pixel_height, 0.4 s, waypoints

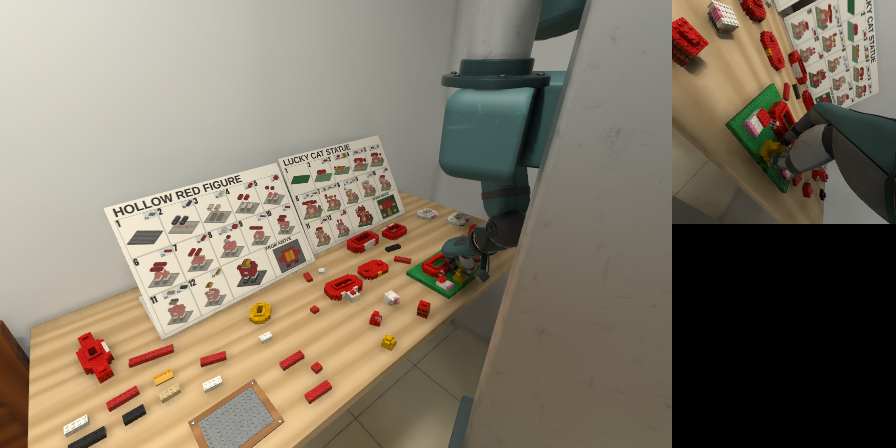R 304 495 660, 33 91 24, -62 1 78, 0, tips 15 35 125, 16 57 126, 7 45 62. Base. Camera 533, -1 47 88, 100 3 0

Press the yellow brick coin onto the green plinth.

R459273027500500500499t504528488i505474488m500500501 B500500500
